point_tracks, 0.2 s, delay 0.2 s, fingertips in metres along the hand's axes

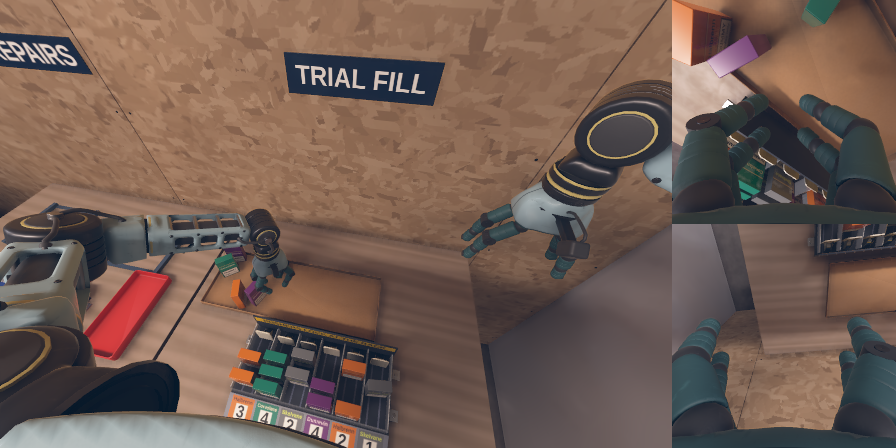R 288 47 414, 0 66 75, -95 -22 20, 112, tips 19 -66 131, 19 66 131, -19 66 131, -19 -66 131. L -175 165 719, -4 71 71, 86 -34 39, 27, tips 19 21 130, 19 -22 131, -19 -22 131, -19 22 131. Base. Head 17 49. Camera 785, 0 -66 -75
0: (558.7, 197.9, 0.324)
1: (555.2, 261.6, 0.401)
2: (467.7, 242.0, 0.427)
3 thumb: (0.019, -0.066, 0.131)
4 index: (0.019, 0.066, 0.131)
5 middle: (-0.019, 0.066, 0.131)
6 ring: (-0.019, -0.066, 0.131)
10: (267.4, 254.9, 0.634)
11: (281.4, 277.5, 0.728)
12: (265.7, 284.5, 0.710)
13 thumb: (0.019, 0.021, 0.130)
14 index: (0.019, -0.022, 0.131)
15 middle: (-0.019, -0.022, 0.131)
16 ring: (-0.019, 0.022, 0.131)
base: (0.000, 0.000, 0.000)
head: (0.301, 0.849)

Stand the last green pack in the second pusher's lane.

0: (558.9, 197.9, 0.324)
1: (555.3, 261.7, 0.402)
2: (467.8, 242.0, 0.427)
10: (266.3, 233.1, 0.682)
11: (281.1, 257.3, 0.773)
12: (265.6, 259.3, 0.768)
14 index: (0.019, -0.021, 0.131)
15 middle: (-0.019, -0.021, 0.131)
16 ring: (-0.019, 0.021, 0.131)
